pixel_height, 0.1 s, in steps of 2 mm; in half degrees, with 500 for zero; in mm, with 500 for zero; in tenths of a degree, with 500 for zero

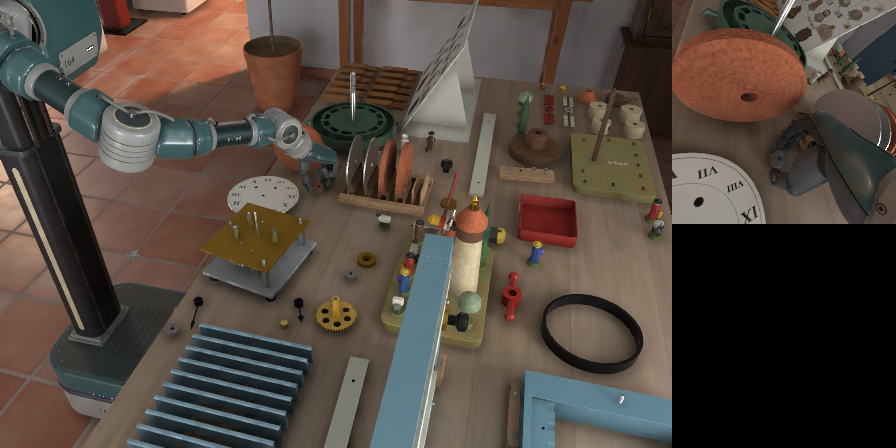R -59 798 1174, 0 100 0, 76 0 65, 32, tips 15 23 124, 23 70 125, 6 70 125, -10 40 66, -22 39 60. Base. Camera 1622, -1 62 79, 100 2 0

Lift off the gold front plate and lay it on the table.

R316171428500500500499t500501500i500500500m500500500r500500500l500500500 B500500500
